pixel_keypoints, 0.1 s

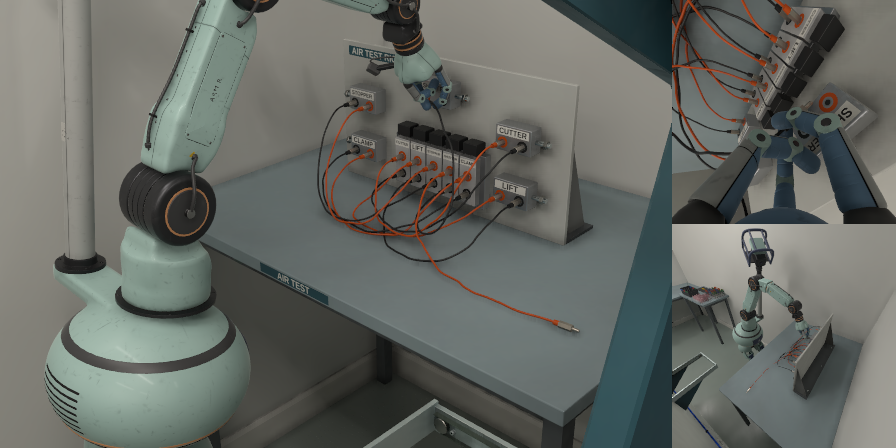R 197 -243 1724, 36 67 65, 63 -69 36, 15, tips 0 28 102, 5 -9 136, -6 5 143. Base. Camera 778, -4 -90 -43

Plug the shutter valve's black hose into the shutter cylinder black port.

R574255497589329499594320496t500500500i499505501m505496496 B500500500
